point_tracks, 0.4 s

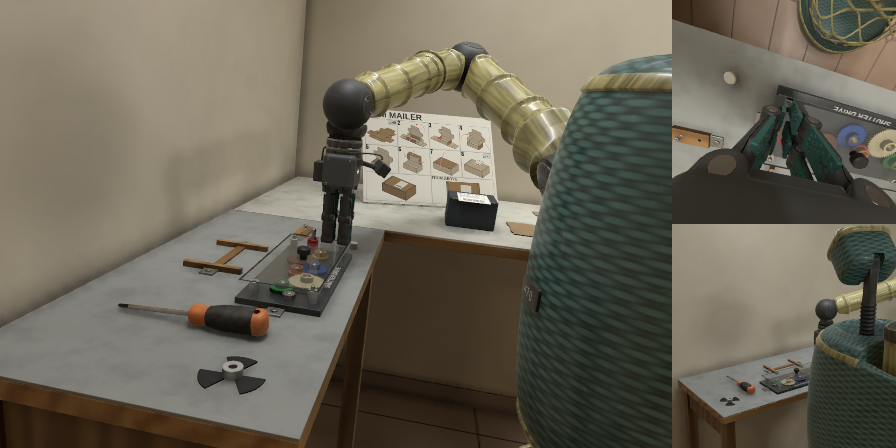R 1 17 908, -8 96 25, -20 23 -95, 8. Base. Camera 293, 9 -96 -25
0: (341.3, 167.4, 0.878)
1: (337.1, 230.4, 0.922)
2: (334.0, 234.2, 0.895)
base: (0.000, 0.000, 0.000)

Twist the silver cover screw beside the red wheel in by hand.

0: (344.8, 167.3, 0.886)
1: (345.3, 231.0, 0.924)
2: (332.7, 232.0, 0.910)
